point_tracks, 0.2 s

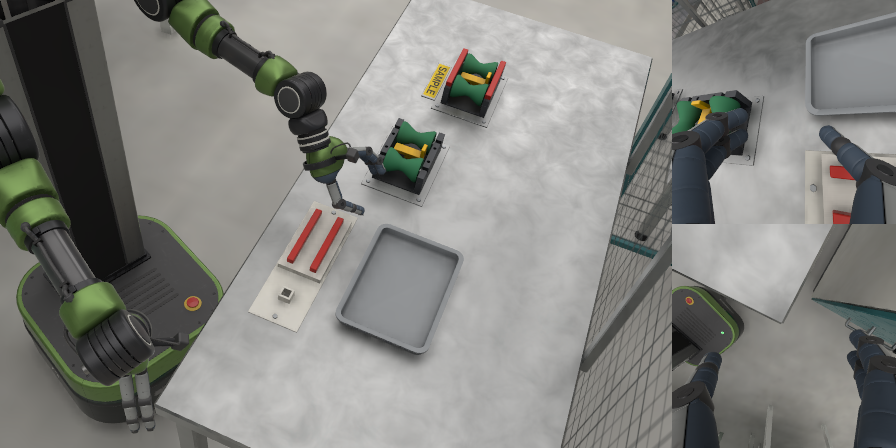R -306 246 1152, -6 63 77, 17 77 -62, 126, tips 0 -75 146, 12 74 147, -12 74 147. L 61 -70 1443, 69 46 57, -39 89 -25, 73, tips 0 46 146, 12 -45 146, -12 -45 146. Base. Camera 1173, 9 -62 -78
0: (128.1, 339.9, 1.060)
1: (140.3, 338.8, 1.197)
2: (140.6, 422.3, 1.107)
3: (0.000, -0.075, 0.146)
4: (0.012, 0.074, 0.147)
5: (-0.012, 0.074, 0.147)
10: (323.6, 156.5, 1.375)
11: (356.8, 208.4, 1.431)
12: (374.7, 167.0, 1.454)
13: (0.000, 0.046, 0.146)
14: (0.012, -0.045, 0.146)
15: (-0.012, -0.045, 0.146)
base: (0.000, 0.000, 0.000)

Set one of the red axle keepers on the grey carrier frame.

0: (128.5, 340.1, 1.059)
1: (140.6, 338.9, 1.197)
2: (141.0, 422.5, 1.107)
10: (302.5, 168.9, 1.364)
11: (335.7, 226.6, 1.397)
12: (355.7, 188.2, 1.437)
13: (0.000, 0.045, 0.146)
